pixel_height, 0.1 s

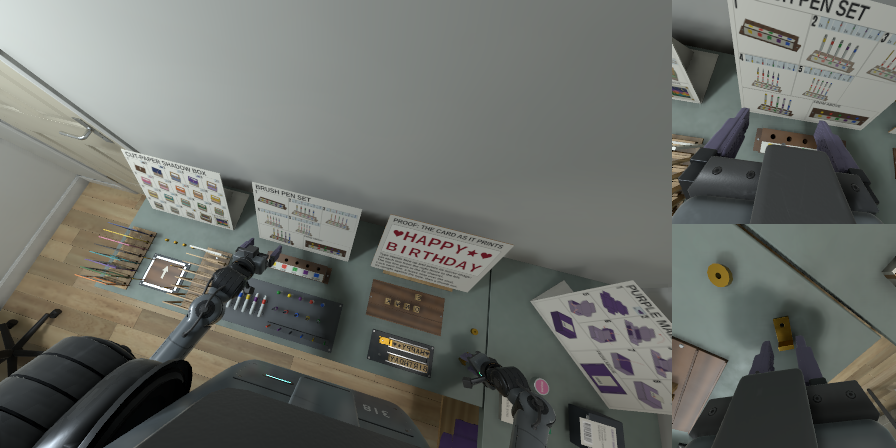R 499 963 -229, 0 100 0, 47 0 -88, 34. L -250 777 173, 18 74 65, 96 0 -26, 94. Base. Camera 1006, 0 95 31, 100 0 0

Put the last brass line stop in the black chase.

R467361036500500500500 L264245229
